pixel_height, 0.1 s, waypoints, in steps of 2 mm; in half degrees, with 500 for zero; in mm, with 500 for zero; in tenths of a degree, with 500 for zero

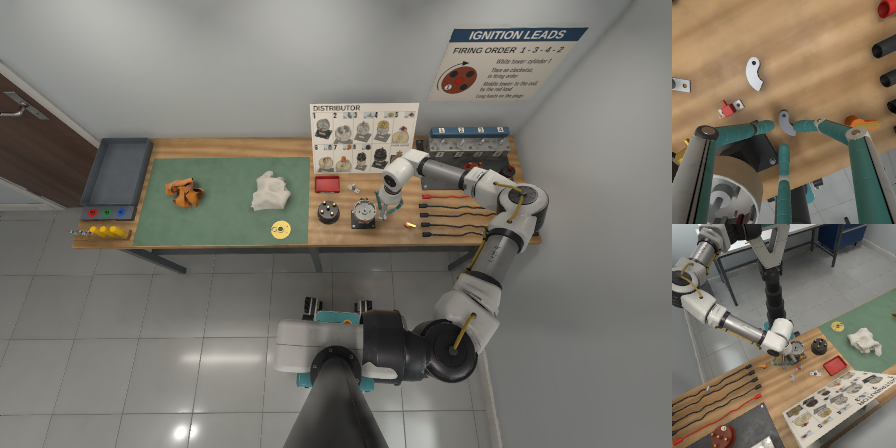R 193 1087 471, 1 100 -2, 57 -2 -82, 29, tips 0 -21 200, 18 11 199, -18 11 199. Base. Camera 1928, 0 93 36, 100 0 0

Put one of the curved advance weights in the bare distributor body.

R382214407500500500501t500500500i500500500m500500500 B500500500
